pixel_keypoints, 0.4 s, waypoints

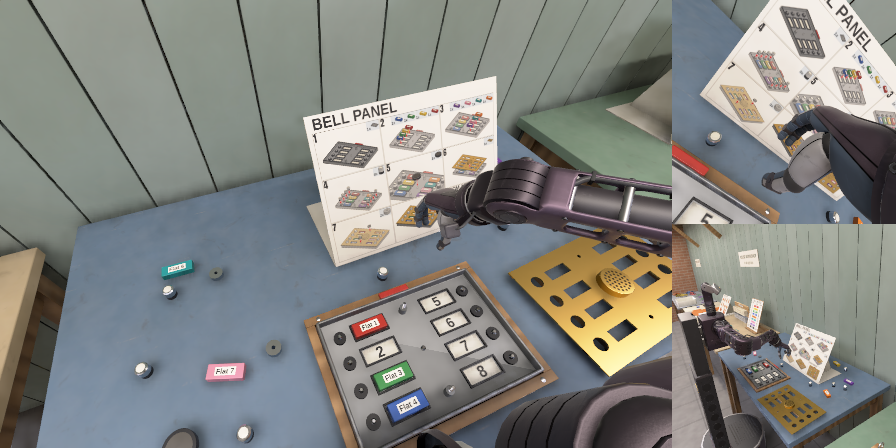R 171 15 568, 1 67 74, -36 -69 62, 45, tips 13 11 105, 20 68 105, 5 68 105, -8 34 55, -18 33 50. Base. Camera 562, 0 -65 -76

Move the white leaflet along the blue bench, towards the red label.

R620246392614379397592354403t500500500i500500500r500500500l500500499 B500500500
